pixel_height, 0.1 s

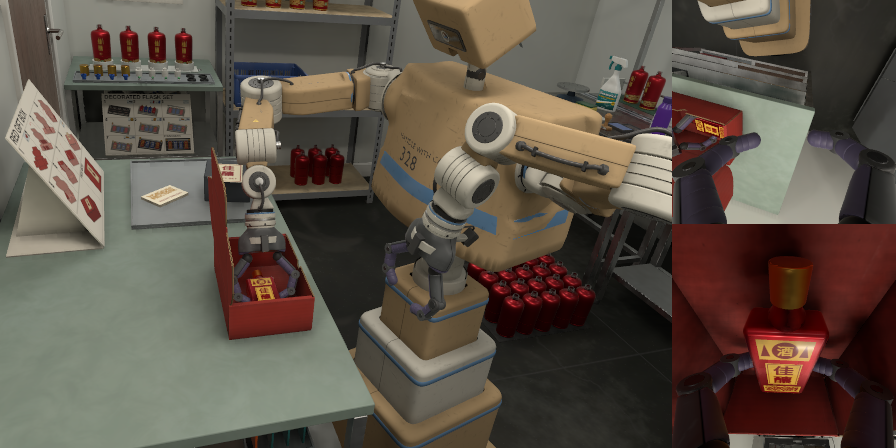R -76 669 898, 14 89 -45, 96 0 29, 51, tips 0 -35 137, 0 33 132. L 156 517 733, -22 97 11, 49 21 -84, 48, tips 0 33 130, 0 -32 131. Base. Camera 685, 5 47 88, 100 -10 0

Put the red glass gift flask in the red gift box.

R264302013500500500485t500522491i500473490 L401297167500500500499t500500500i500500500 B500500500
